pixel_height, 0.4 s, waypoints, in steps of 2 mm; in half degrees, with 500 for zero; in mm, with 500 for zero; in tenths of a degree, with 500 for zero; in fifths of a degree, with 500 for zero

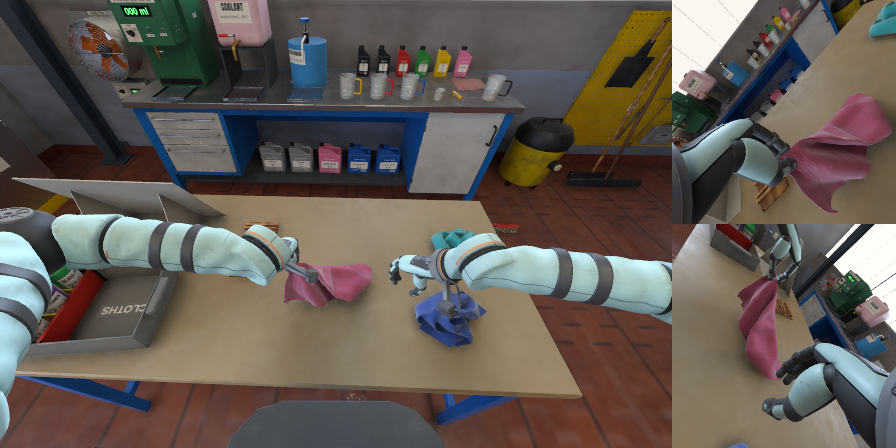R 151 502 291, 0 100 0, -69 0 72, 30, tips 13 18 105, 18 61 105, 3 61 105. L -99 486 326, 0 100 0, -5 0 -100, 0, tips 15 -38 102, 18 -49 106, 5 -45 104. Base. Head 0 45. Camera 1503, 0 72 69, 100 0 0

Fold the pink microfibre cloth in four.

R404285501500500500499t500500500i500500500m500500500 L276280493500500500500t503473483i498526486m500508496 B500500500
